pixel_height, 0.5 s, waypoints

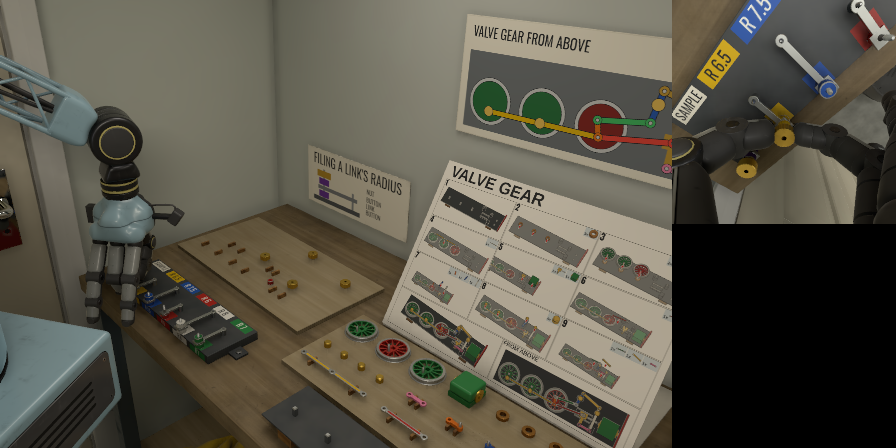R -356 578 935, 0 100 0, -11 0 -99, 13, tips 0 -19 157, 30 100 175, 0 17 159, -30 99 175. Base. Camera 612, 1 44 90, 100 -1 0

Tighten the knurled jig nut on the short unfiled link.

R134282035500566500488t500512494i500500500m500480489r500500500 B500500500
